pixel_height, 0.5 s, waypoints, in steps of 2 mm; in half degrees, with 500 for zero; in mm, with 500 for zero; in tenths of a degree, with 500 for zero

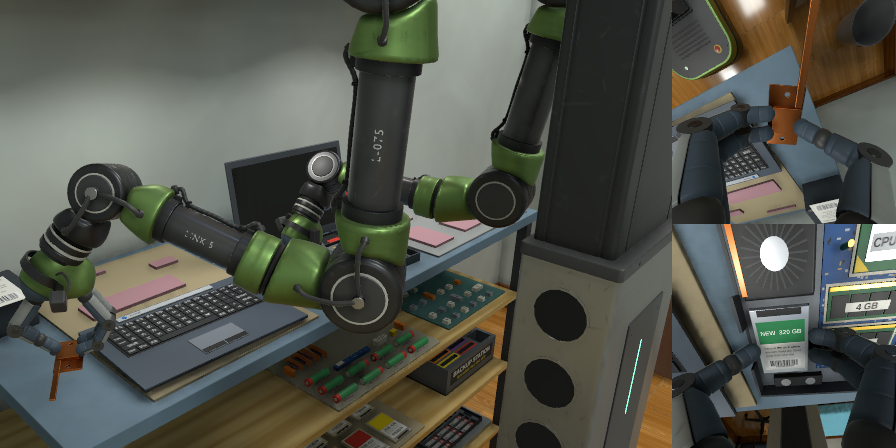R -59 582 1164, 0 100 -1, 73 1 69, 47, tips 0 -32 130, 12 32 132, -12 32 132. L -354 477 741, 0 100 0, -96 0 -29, 19, tips 0 18 129, 12 -17 131, -12 -17 131. Base. Camera 1441, 1 36 93, 100 -2 0

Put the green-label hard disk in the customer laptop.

R301283431500500500506t500496504i500502502m500502502 L069351482500500500485t500493497i500505497m500507496 B500500500
